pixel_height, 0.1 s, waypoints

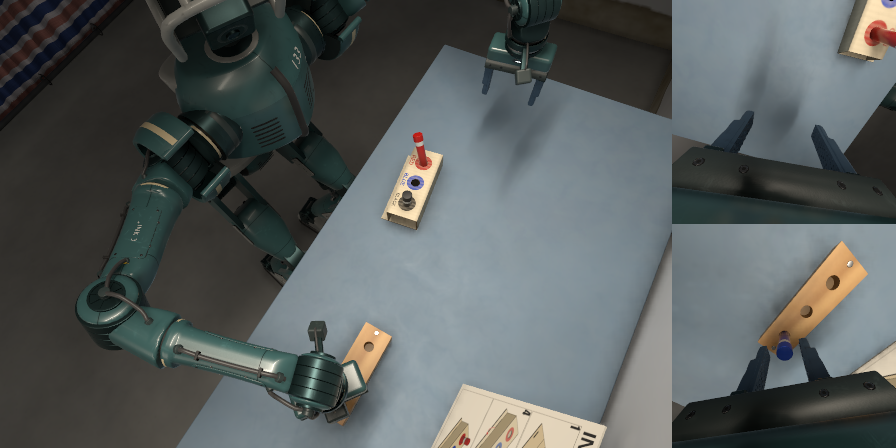R -104 831 77, 0 100 0, 93 0 37, 42. L 255 765 642, 0 100 -1, -91 0 42, 81. Base. Camera 907, -11 89 43, 99 12 0

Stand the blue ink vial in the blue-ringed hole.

R335395076500501499471 L508092140501500499500 B500500500
